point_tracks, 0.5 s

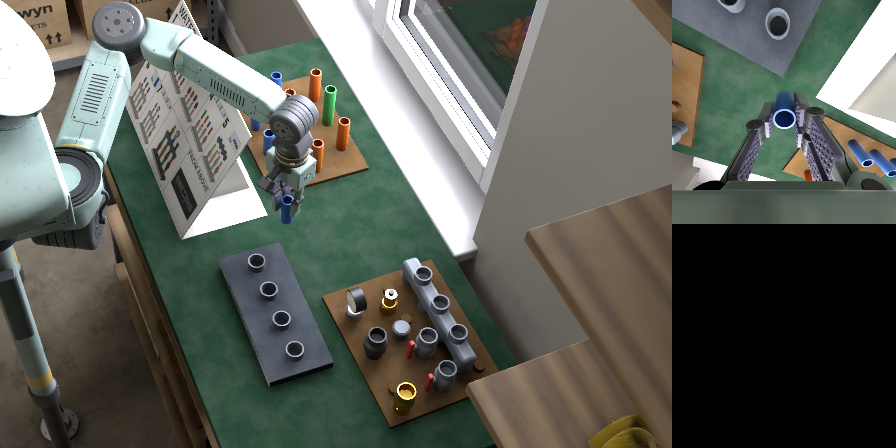R -96 -40 1998, -8 60 79, -76 -55 34, 24. Base. Camera 2431, 8 -61 -79
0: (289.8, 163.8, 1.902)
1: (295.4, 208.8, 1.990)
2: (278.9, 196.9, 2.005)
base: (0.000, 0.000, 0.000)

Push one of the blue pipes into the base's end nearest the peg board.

0: (277.0, 178.5, 1.876)
1: (276.7, 221.2, 1.966)
2: (272.0, 213.7, 1.976)
